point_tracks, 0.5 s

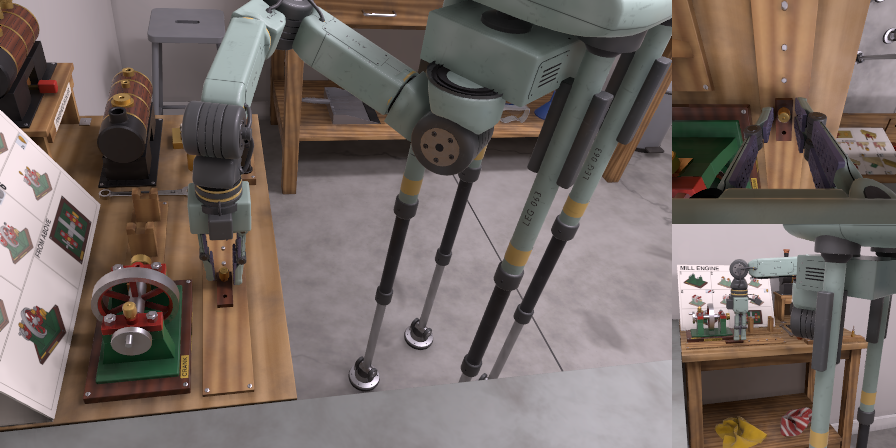R -174 68 858, -9 76 65, 98 -5 19, 27. Base. Camera 666, 9 -75 -65
0: (219.0, 206.6, 0.780)
1: (206.9, 267.7, 0.854)
2: (238.2, 265.7, 0.863)
base: (0.000, 0.000, 0.000)

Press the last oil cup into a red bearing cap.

0: (219.0, 206.7, 0.780)
1: (216.0, 267.2, 0.856)
2: (229.2, 266.4, 0.860)
